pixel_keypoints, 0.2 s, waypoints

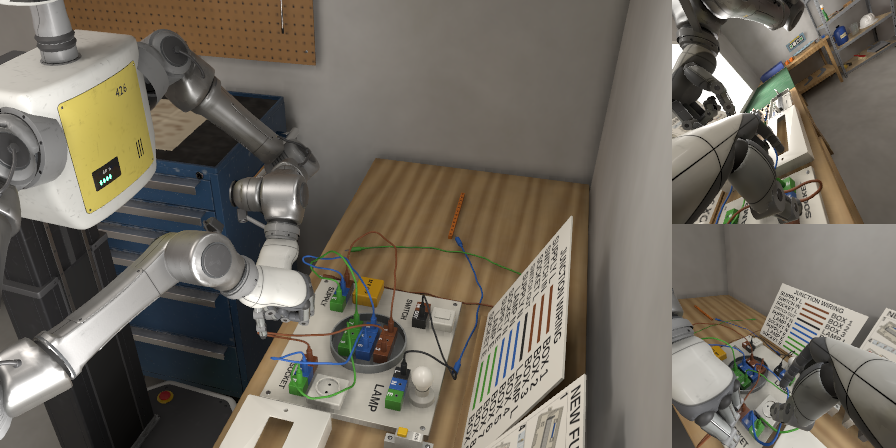R -78 147 1122, 2 58 82, 100 -5 2, 14, tips 15 30 134, 16 72 136, 7 47 80, -11 44 71. L -125 175 1248, 0 91 41, 14 -40 91, 47, tips 12 -7 134, 16 -94 135, 7 -47 80, -11 -43 72. Base. Camera 966, -3 -83 -56

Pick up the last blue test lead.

R447574500443630500461629500t500500500i500499500m500500500r500500500 L429545495436617497427647493t500500500i500500500m500500500r500500500
